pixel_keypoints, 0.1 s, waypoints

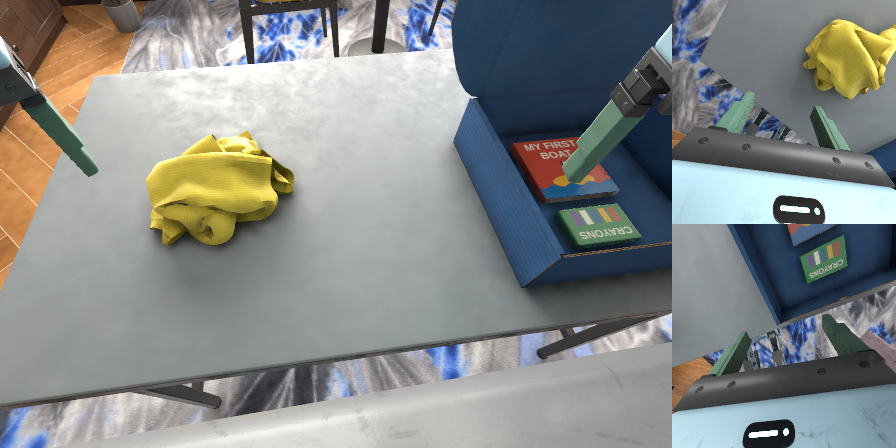R 269 -50 287, 0 54 84, 100 2 -2, 100. L -257 -33 271, -1 54 84, 79 -52 34, 79. Base. Head -9 57. Camera 409, 0 -54 -84

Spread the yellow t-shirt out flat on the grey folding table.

R908199502733411499863417503 L086216501253399501131484499 B500533492 E495498
